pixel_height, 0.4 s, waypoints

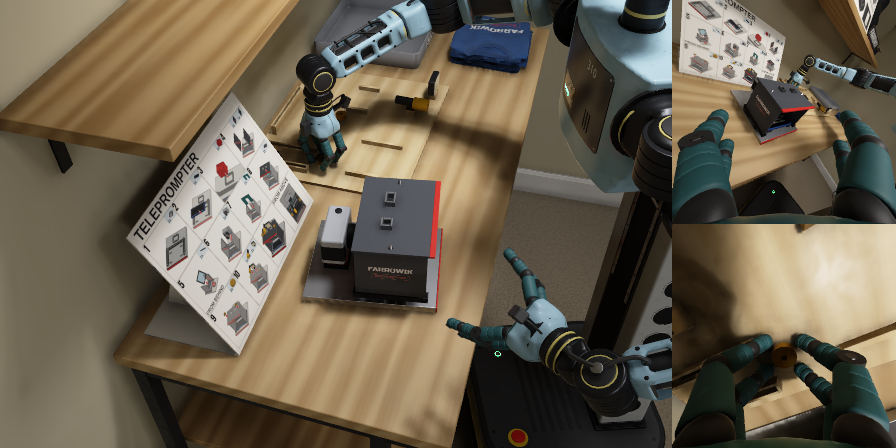R -84 999 1253, 0 100 0, 71 0 -70, 23, tips 19 -19 131, 19 19 131, -19 19 131, -19 -19 131. L 184 810 673, -51 20 84, 66 -53 53, 112, tips 19 66 131, 19 -66 131, -19 -66 131, -19 66 131. Base. Camera 1024, -4 69 72, 100 5 0

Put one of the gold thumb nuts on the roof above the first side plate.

R322157025500501500491t500504501i500494500m500494500r500506500 L488294214i500500500r500499500 B500500500
